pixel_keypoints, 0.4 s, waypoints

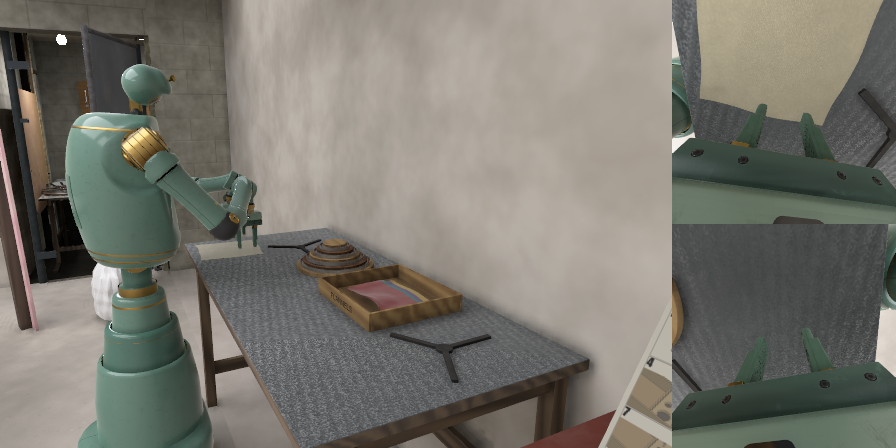R -331 75 1748, 2 98 21, -93 9 -37, 45. L -408 33 1930, 1 98 22, 92 -10 37, 45. Base. Camera 540, -1 -98 -22

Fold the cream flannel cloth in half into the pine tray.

R409481499420527499402530499 L399468499409509499393512499 B490577501
